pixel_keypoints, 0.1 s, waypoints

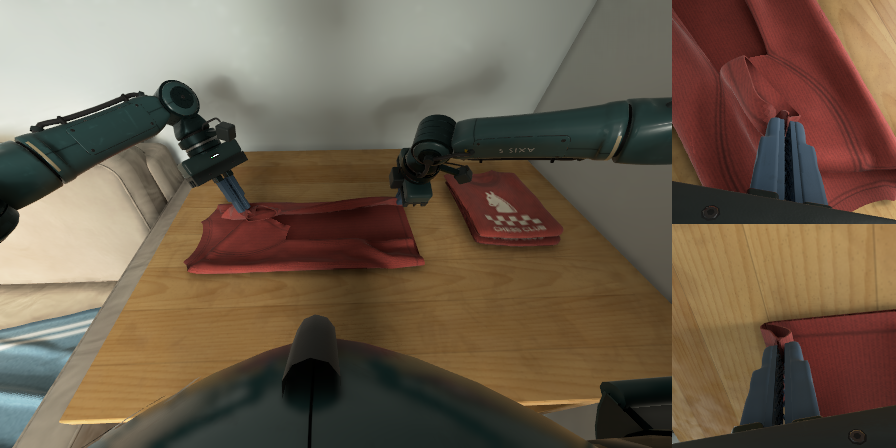R 155 -62 595, -1 34 94, 4 94 -34, 4. L -197 -39 524, 40 82 41, -62 57 -54, 3. Base. Head -4 47. Camera 438, 0 -68 -73

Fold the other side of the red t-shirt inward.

R580431495564460497564470503 L375406501402490503409483495 E501500
